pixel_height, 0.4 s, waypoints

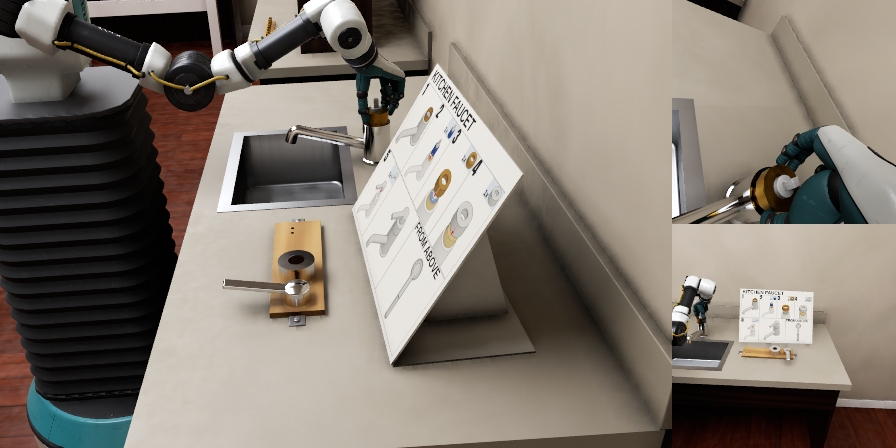R 61 503 1310, 0 100 -1, 68 0 73, 49, tips 15 14 124, 23 78 125, 7 79 125, -10 40 66, -21 39 60. Base. Camera 608, -2 50 86, 100 4 0

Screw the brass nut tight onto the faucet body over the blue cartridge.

R376111105501452500494t500499500i500492500m500492500r500500499l500500500 B500500500
